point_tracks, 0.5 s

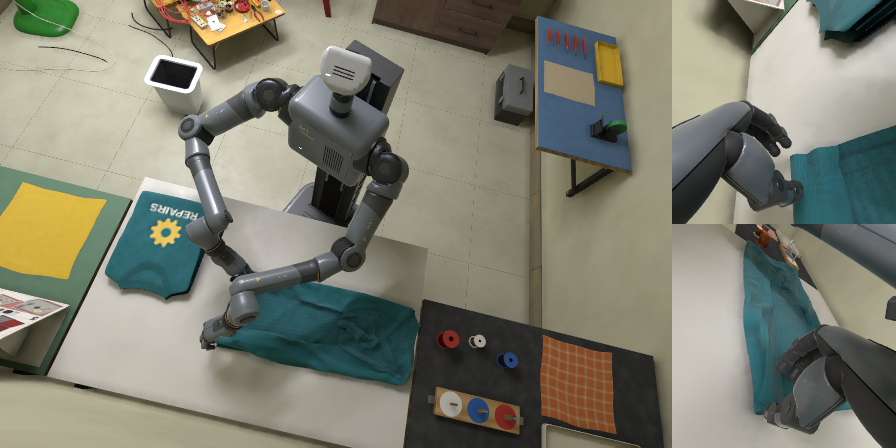R -324 159 1271, -5 45 89, 76 60 -26, 39, tips 17 19 123, 26 74 125, 6 75 125, -15 74 121. L -362 353 1183, -2 59 80, 98 -16 15, 42, tips 16 -18 123, 26 -76 124, 6 -76 125, -15 -76 121. Base. Camera 1324, 13 -38 -92
0: (233.1, 256.7, 1.164)
1: (234.1, 264.2, 1.279)
2: (246.0, 275.0, 1.264)
3: (0.017, 0.019, 0.123)
4: (0.026, 0.074, 0.125)
5: (0.006, 0.075, 0.125)
6: (-0.015, 0.074, 0.121)
10: (211.7, 319.7, 1.086)
11: (230.8, 332.3, 1.187)
12: (211.0, 336.3, 1.178)
13: (0.016, -0.018, 0.123)
14: (0.026, -0.076, 0.124)
15: (0.006, -0.076, 0.125)
16: (-0.015, -0.076, 0.121)
base: (0.000, 0.000, 0.000)

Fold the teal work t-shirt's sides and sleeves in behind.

0: (232.2, 257.7, 1.168)
1: (233.3, 265.1, 1.282)
2: (245.2, 275.9, 1.267)
3: (0.017, 0.019, 0.124)
10: (211.5, 319.0, 1.093)
11: (230.4, 331.5, 1.194)
12: (210.7, 335.5, 1.185)
